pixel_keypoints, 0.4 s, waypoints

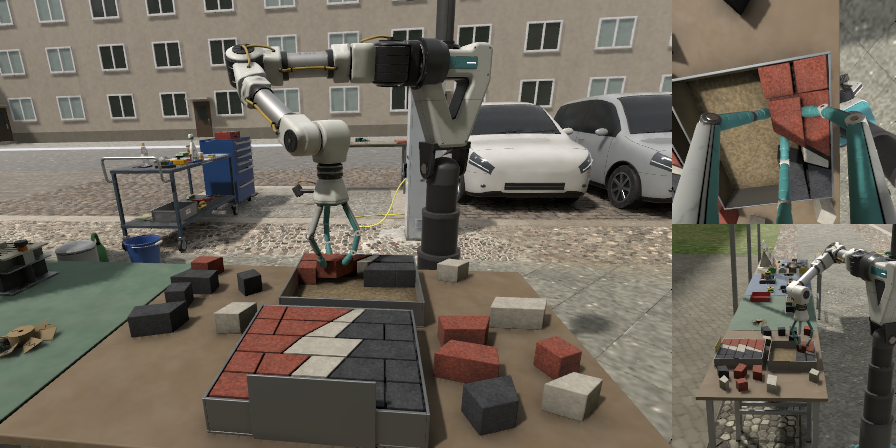R -8 88 889, 3 96 28, 72 -21 66, 46, tips 0 -27 199, 28 17 199, -24 15 198. Base. Camera 404, -2 -96 -28

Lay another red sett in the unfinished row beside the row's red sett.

R494481501485558497506546503t500497500i503501500m497502500 B500500500
